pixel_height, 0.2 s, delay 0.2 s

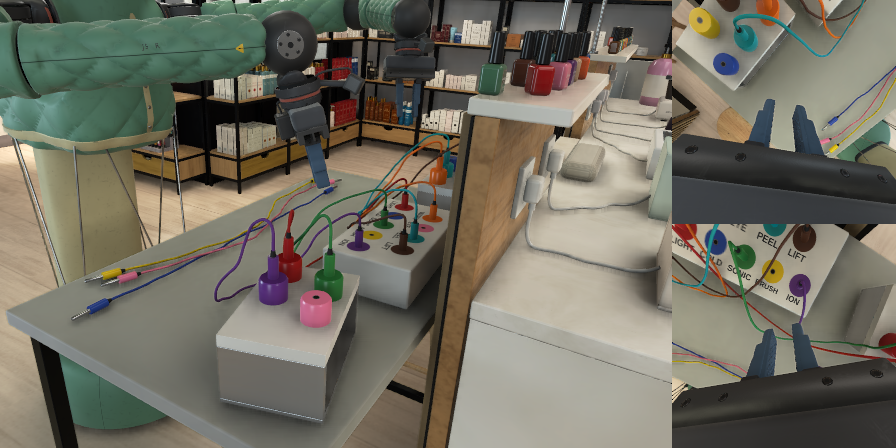R -14 245 773, 26 96 4, 19 -1 -98, 21. L 173 205 1170, 2 96 -26, -100 1 -6, 24. Camera 425, 2 39 92, 100 -4 0

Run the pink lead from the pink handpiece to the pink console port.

R253186163488480544500 L378122185544537495500
